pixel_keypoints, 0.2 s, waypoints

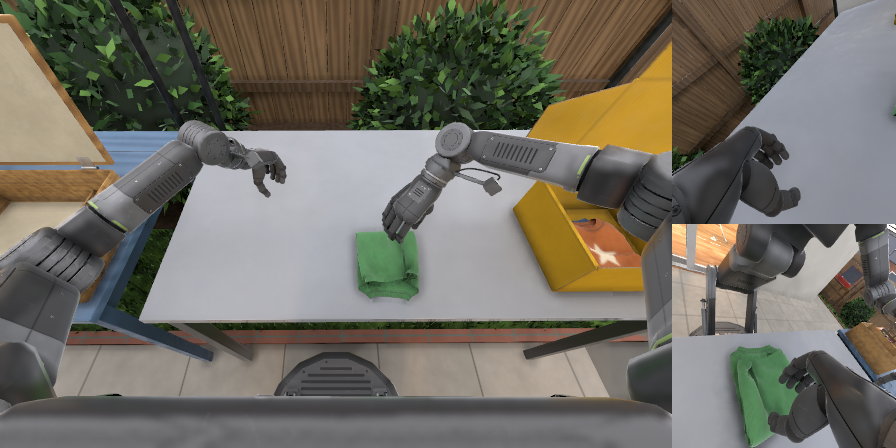R 172 18 643, 0 58 82, -78 52 -36, 42, tips 15 19 124, 21 75 125, 4 75 125, -13 76 121, -27 78 109. L -166 -102 708, 12 63 77, -50 71 -51, 41, tips 15 -19 125, 21 -75 125, 4 -75 126, -12 -75 122, -28 -78 109. Base. Head 0 54. Camera 631, 0 -57 -82

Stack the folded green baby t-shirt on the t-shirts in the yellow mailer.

R583457505579500498561514508t500500500i500500500m500500500r500500500l500500500 L429386496438454498449435493t500500500i500500501m500500500r500500500l500500500 B500500500 E500499
